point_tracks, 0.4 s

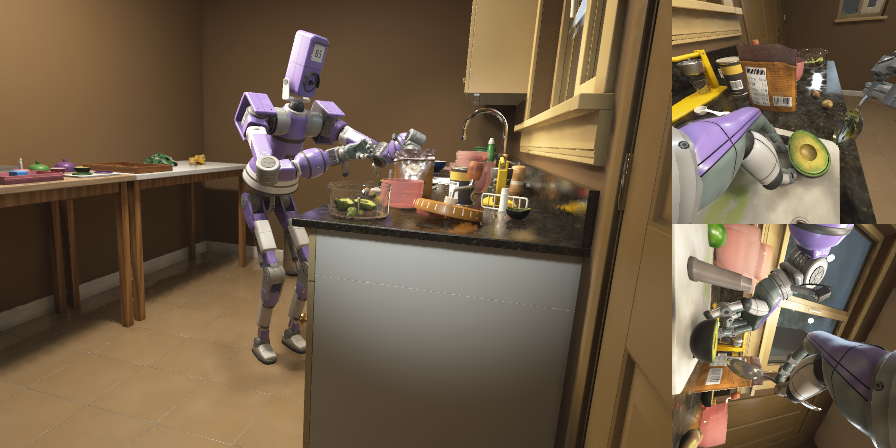R 126 -259 1639, 18 32 -93, 86 -52 -1, 0, tips 16 40 124, 22 52 125, 4 53 125, -12 51 122. L 231 -157 1674, -51 86 6, -24 -21 95, 15, tips 15 -25 124, 15 -68 125, 6 -43 74, -10 -40 66. Base. Camera 1099, 4 -98 -19
0: (361.0, 148.2, 1.750)
1: (366.4, 154.9, 1.639)
2: (371.0, 152.1, 1.639)
3: (0.016, 0.040, 0.124)
4: (0.022, 0.052, 0.125)
5: (0.004, 0.053, 0.125)
6: (-0.012, 0.051, 0.122)
10: (412.0, 154.4, 1.667)
11: (393.9, 181.2, 1.691)
12: (397.4, 182.4, 1.657)
13: (0.015, -0.025, 0.124)
14: (0.015, -0.068, 0.125)
15: (0.006, -0.043, 0.074)
16: (-0.010, -0.040, 0.066)
base: (0.000, 0.000, 0.000)

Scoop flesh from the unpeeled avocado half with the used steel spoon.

0: (359.7, 154.6, 1.755)
1: (367.6, 157.0, 1.640)
2: (371.9, 154.1, 1.642)
3: (0.016, 0.049, 0.121)
4: (0.020, 0.044, 0.122)
5: (0.004, 0.052, 0.124)
6: (-0.012, 0.049, 0.121)
10: (411.7, 154.4, 1.666)
11: (393.6, 181.2, 1.690)
12: (397.1, 182.4, 1.656)
13: (0.015, -0.026, 0.124)
15: (0.006, -0.043, 0.075)
